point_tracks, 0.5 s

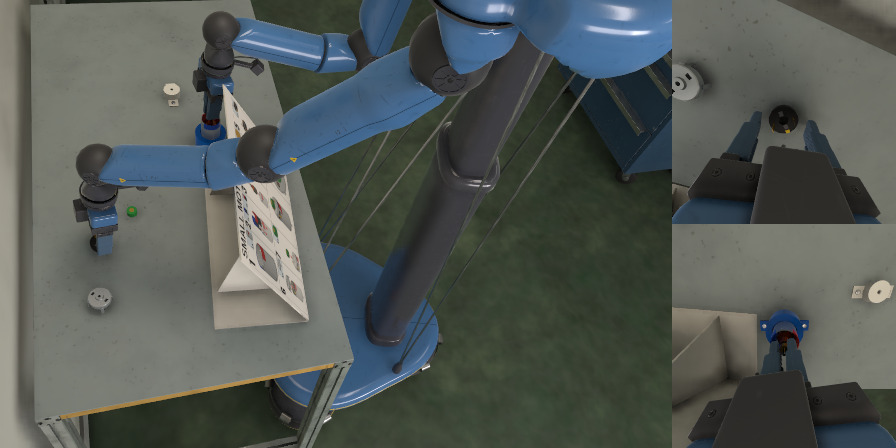R -283 -257 1448, -24 58 78, -42 -79 46, 11. L -488 24 1320, -26 59 77, -40 -79 46, 62. Base. Camera 1198, 16 -56 -81
0: (215.5, 69.5, 1.354)
1: (212.8, 114.9, 1.441)
2: (208.3, 105.2, 1.455)
10: (98.2, 198.7, 1.228)
11: (94.8, 218.9, 1.339)
12: (104.0, 250.4, 1.301)
base: (0.000, 0.000, 0.000)

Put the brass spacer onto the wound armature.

0: (215.4, 70.7, 1.357)
1: (214.0, 118.9, 1.439)
2: (206.8, 103.3, 1.462)
10: (99.4, 203.0, 1.239)
11: (95.8, 222.6, 1.350)
12: (105.0, 254.0, 1.312)
